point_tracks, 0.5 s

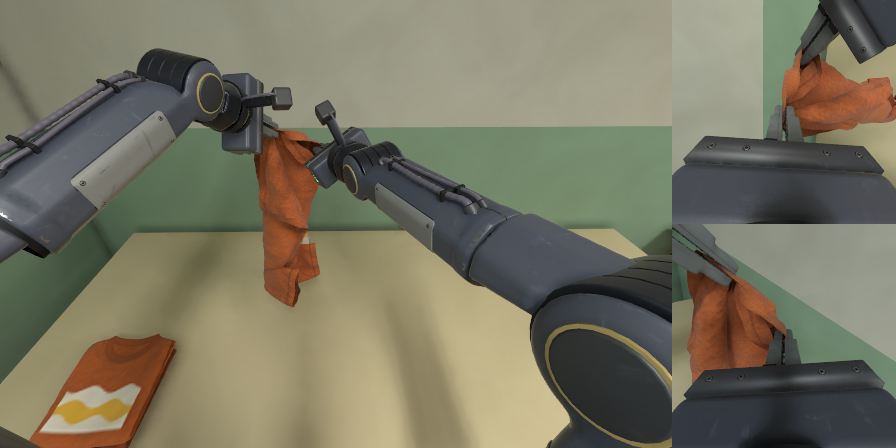R -31 -150 606, -37 -34 86, 77 -64 8, 2. L -121 -175 555, 24 -9 97, -3 99 10, 4. Base. Head 0 36. Camera 707, 0 -81 -58
0: (343.4, 158.5, 0.503)
1: (315.8, 152.7, 0.605)
2: (324.1, 146.0, 0.607)
10: (233.3, 111.0, 0.439)
11: (269.8, 135.5, 0.556)
12: (269.9, 122.2, 0.554)
base: (0.000, 0.000, 0.000)
head: (-0.002, 0.620)

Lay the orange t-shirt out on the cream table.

0: (353.3, 140.6, 0.486)
1: (322.3, 144.0, 0.591)
2: (328.0, 135.7, 0.591)
10: (226.7, 122.7, 0.452)
11: (273.6, 143.0, 0.563)
12: (271.8, 129.4, 0.562)
